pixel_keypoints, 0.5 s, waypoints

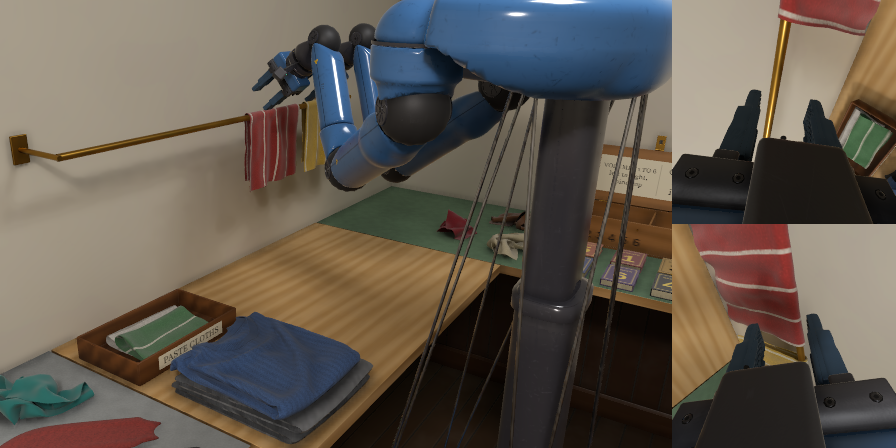R -82 -365 1711, -68 43 60, -50 -86 5, 44. L -178 -316 1569, -68 43 60, 51 86 -5, 44. Base. Camera 769, 2 -94 -33

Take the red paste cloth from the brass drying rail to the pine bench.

R499259500 L459267500 B501414500
